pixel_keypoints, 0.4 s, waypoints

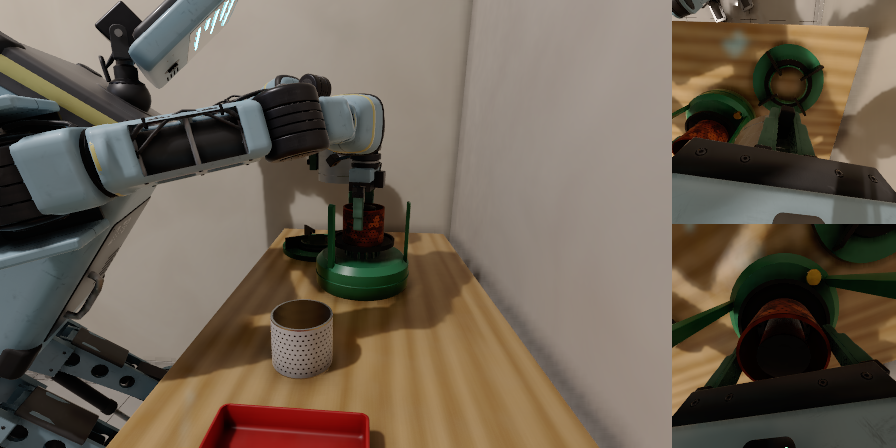R 65 -11 833, -1 97 25, 28 -24 93, 102. L -60 -168 1024, -1 97 26, 28 -24 93, 16. Base. Camera 361, 1 -97 -26

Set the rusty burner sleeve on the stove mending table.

R528413499522498509531483491 L478347500479411493477411507 B500500500
